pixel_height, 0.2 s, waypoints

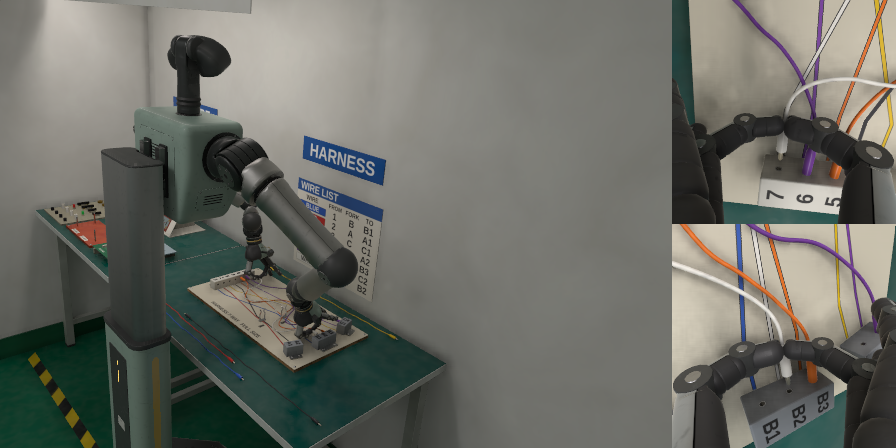R 4 946 1537, 22 87 44, 67 -47 57, 0, tips 0 -10 129, 23 77 145, 0 7 131, -23 87 142. L -222 943 1885, 18 98 -13, -68 2 -74, 0, tips 0 9 129, 23 -89 140, 0 -7 131, -23 -78 145. Base. Camera 977, 3 34 94, 100 -9 0

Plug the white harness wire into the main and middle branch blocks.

R312330032501501501500t500510494i500500500m500485490r500502499 L258277037501500501501t500491494i500500500m500515491r500500500 B500500500
